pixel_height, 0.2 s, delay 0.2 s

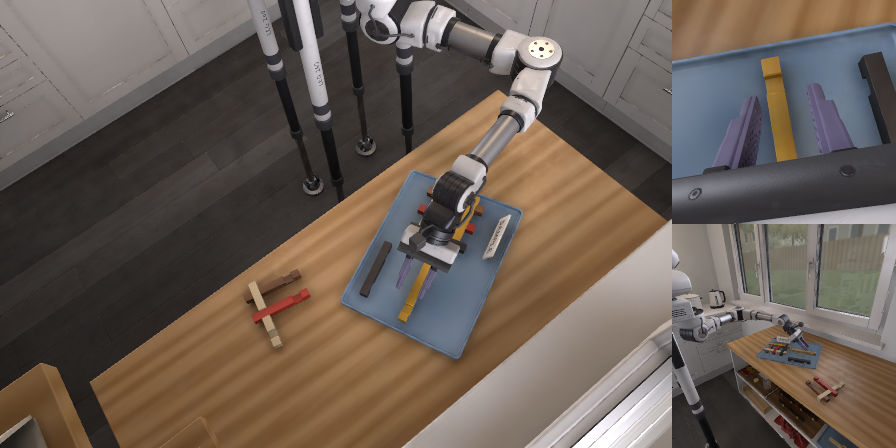R 25 1034 375, -40 70 -59, -88 -10 47, 38. Base. Camera 1092, -11 88 46, 99 13 0

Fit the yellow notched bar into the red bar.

R414286051501499499500 B500500500
